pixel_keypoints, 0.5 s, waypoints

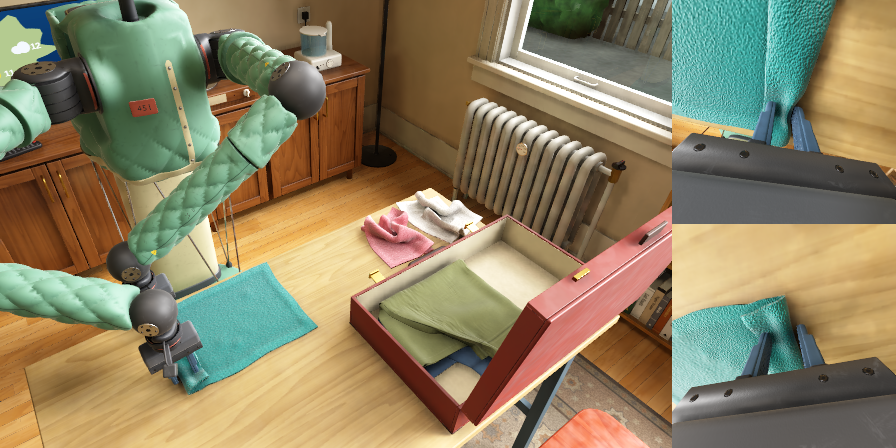R -330 321 1062, 7 74 67, -83 41 -38, 35. L -420 234 1168, 7 74 66, -82 42 -38, 24. Base. Camera 939, 1 -78 -63

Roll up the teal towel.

R337669505358712500347721510 L314593505323646508334639502 B500500500
